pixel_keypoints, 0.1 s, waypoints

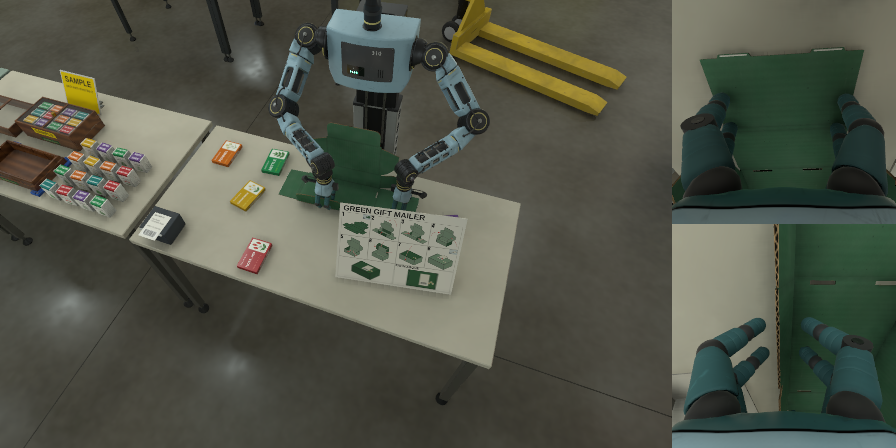R -38 -91 1668, 4 56 83, 30 -80 52, 36, tips 19 -26 131, 19 26 131, -19 25 130, -19 -25 130. L 265 -68 1692, 5 56 83, -37 78 -50, 112, tips 19 64 131, 19 -64 131, -19 -64 131, -19 64 131. Base. Camera 2190, -4 -56 -83

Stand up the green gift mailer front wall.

R488435503488471505492458501t500507499i500490498m500491498r500509498 L566448505560492507567460503t501498500i500503502m500506503r500500500 B500500500
